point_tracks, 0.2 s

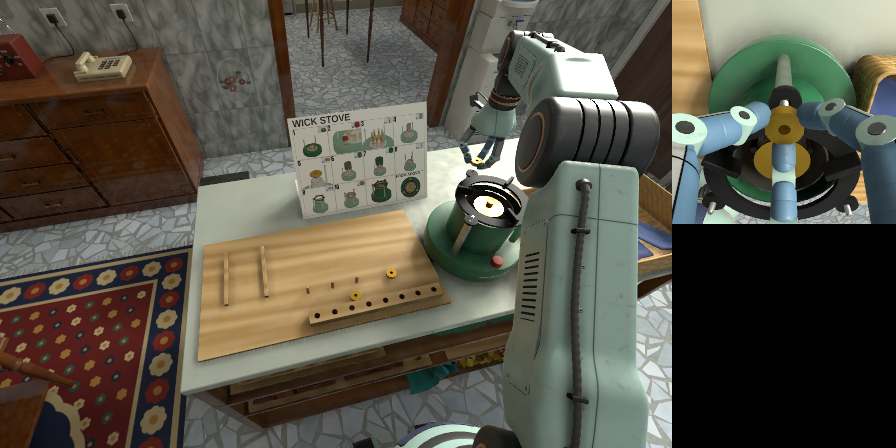R 363 -165 767, 0 65 76, 97 20 -17, 21, tips 0 -19 146, 16 9 146, -16 9 146. Base. Head -12 50. Camera 1534, 0 -64 -77
0: (495.2, 115.6, 0.676)
1: (467.8, 157.5, 0.770)
2: (484.7, 160.1, 0.763)
3: (0.000, -0.019, 0.146)
4: (0.016, 0.009, 0.146)
5: (-0.016, 0.009, 0.146)
base: (0.000, 0.000, 0.000)
head: (-0.211, 0.872)

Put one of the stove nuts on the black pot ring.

0: (496.0, 116.0, 0.675)
1: (471.6, 158.3, 0.769)
2: (482.3, 160.0, 0.764)
3: (0.000, -0.008, 0.141)
4: (0.001, 0.002, 0.139)
5: (-0.001, 0.000, 0.138)
